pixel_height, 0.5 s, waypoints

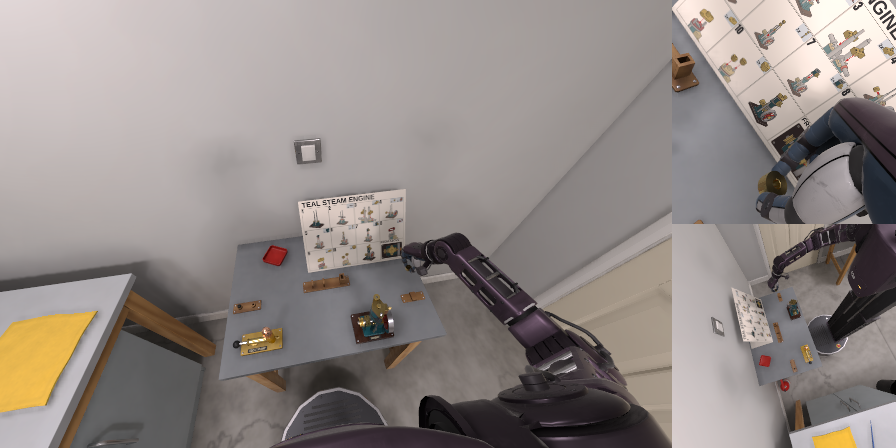R 231 624 372, 6 99 -10, -46 12 88, 7, tips 13 25 104, 13 51 105, 6 38 53, -9 36 47, -18 35 42. Base. Camera 829, 0 75 66, 100 0 0

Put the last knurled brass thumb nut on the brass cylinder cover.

R394271236502431499493t501514495i503486495m500500500r500500500l500500500 B500500500
